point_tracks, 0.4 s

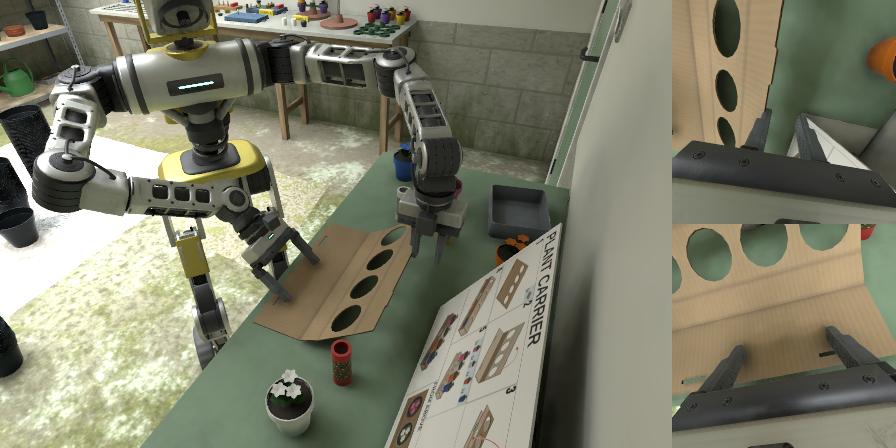R -77 112 908, 66 73 18, -44 57 -70, 110. L 174 56 820, 3 79 61, 90 25 -37, 34. Base. Camera 664, -3 -79 -62
0: (259.8, 234.6, 0.887)
1: (313.4, 256.6, 0.954)
2: (282.8, 296.6, 0.863)
10: (432.4, 200.7, 0.747)
11: (439.6, 256.1, 0.810)
12: (412.1, 248.4, 0.830)
base: (0.000, 0.000, 0.000)

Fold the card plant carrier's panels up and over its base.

0: (260.8, 238.3, 0.893)
1: (313.4, 260.5, 0.961)
2: (282.5, 300.5, 0.871)
10: (402.1, 173.7, 0.742)
11: (400.2, 229.5, 0.816)
12: (373.7, 217.9, 0.830)
